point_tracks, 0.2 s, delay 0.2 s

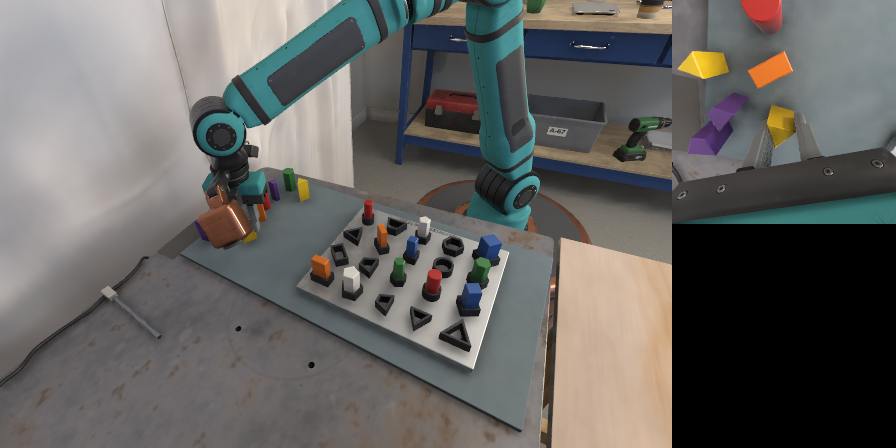R -190 3 722, 6 75 65, 100 -2 -6, 27. Camera 1244, -6 -75 -65
0: (232.0, 177.0, 0.644)
1: (235.6, 224.6, 0.724)
2: (257.1, 224.1, 0.721)

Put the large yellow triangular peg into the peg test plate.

0: (227.8, 162.2, 0.624)
1: (238.1, 212.7, 0.703)
2: (247.6, 212.5, 0.702)
